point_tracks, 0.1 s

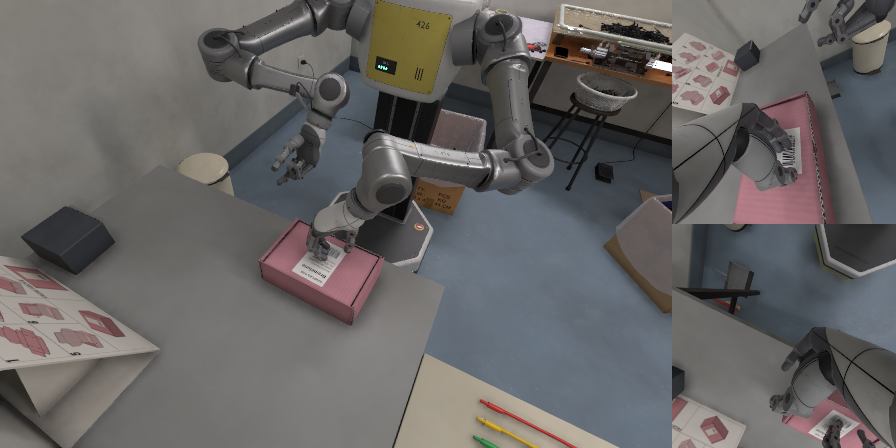R -140 -125 841, -63 71 -31, 9 47 88, 26, tips 14 21 134, 16 80 136, 7 47 80, -11 44 72. L 0 51 758, 10 68 73, 99 -2 -11, 31, tips 15 -27 135, 25 -73 136, 7 -75 135, -11 -75 132. Base. Camera 1484, 6 -67 -74
0: (309.9, 141.4, 0.878)
1: (275.8, 166.6, 0.820)
2: (280.1, 177.8, 0.861)
3: (0.014, 0.021, 0.134)
4: (0.016, 0.080, 0.136)
5: (0.007, 0.047, 0.080)
6: (-0.011, 0.044, 0.072)
10: (329.2, 207.6, 0.671)
11: (346.5, 246.1, 0.756)
12: (323.6, 246.3, 0.761)
13: (0.015, -0.027, 0.135)
14: (0.025, -0.073, 0.136)
15: (0.007, -0.075, 0.135)
16: (-0.011, -0.075, 0.132)
base: (0.000, 0.000, 0.000)

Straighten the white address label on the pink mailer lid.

0: (309.8, 141.8, 0.878)
1: (275.6, 167.1, 0.820)
2: (280.0, 178.1, 0.861)
3: (0.014, 0.022, 0.134)
6: (-0.011, 0.044, 0.071)
10: (329.2, 209.0, 0.672)
11: (348.4, 246.9, 0.756)
12: (323.4, 247.4, 0.763)
13: (0.015, -0.027, 0.134)
14: (0.025, -0.079, 0.137)
15: (0.006, -0.078, 0.136)
